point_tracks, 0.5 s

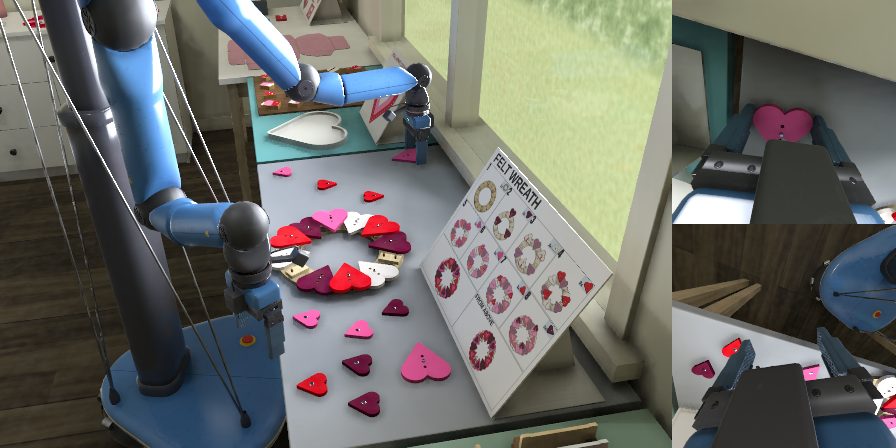R -132 191 1080, 4 85 53, -64 -39 67, 90. L 228 -202 1783, 4 85 53, 23 51 -83, 82. Base. Camera 795, -4 -85 -53
0: (250.8, 278.1, 1.016)
1: (276.8, 350.3, 1.043)
2: (241.4, 317.9, 1.117)
10: (415.8, 112.6, 1.720)
11: (420.8, 159.7, 1.741)
12: (408.8, 145.0, 1.826)
base: (0.000, 0.000, 0.000)

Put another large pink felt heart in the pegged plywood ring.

0: (250.8, 278.2, 1.016)
1: (276.8, 350.4, 1.043)
2: (241.4, 318.0, 1.117)
10: (415.1, 102.4, 1.659)
11: (419.5, 151.5, 1.679)
12: (408.9, 136.4, 1.765)
